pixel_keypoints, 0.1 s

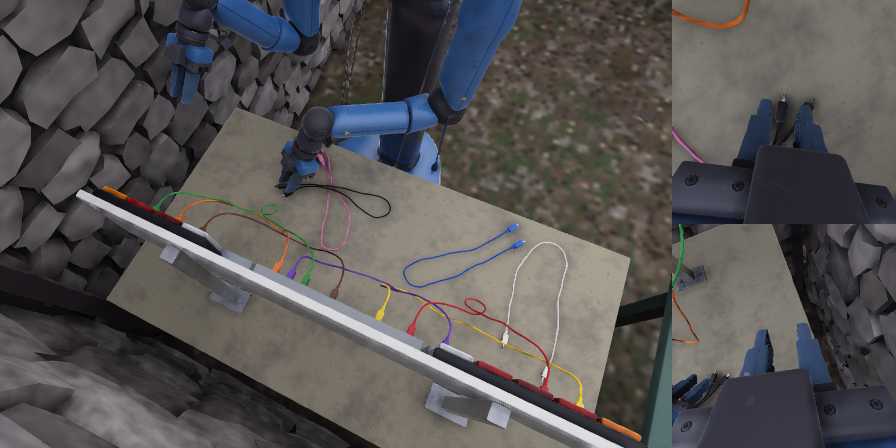R -359 -301 946, -35 79 50, -81 -53 26, 26. L -131 -111 1106, -40 55 73, -51 -80 32, 26. Base. Camera 1042, -5 -37 -93

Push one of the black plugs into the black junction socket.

R355229500 L468394512449428511457448510 B500500500
